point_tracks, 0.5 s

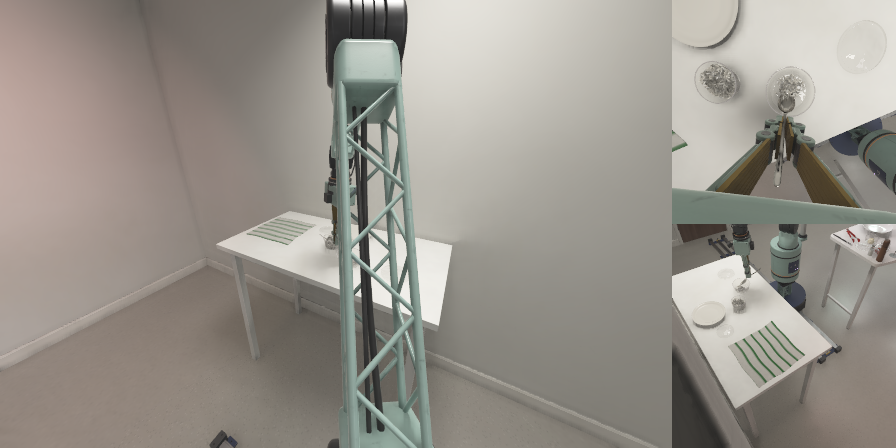R 7 66 957, -3 93 37, 45 35 -82, 6. Base. Camera 1474, 0 -92 -39
0: (337.7, 211.8, 0.912)
1: (335.3, 237.2, 0.967)
2: (338.0, 239.6, 0.946)
base: (0.000, 0.000, 0.000)

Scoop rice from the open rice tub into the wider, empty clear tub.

0: (353.9, 209.5, 0.943)
1: (341.9, 234.1, 0.975)
2: (343.9, 235.9, 0.958)
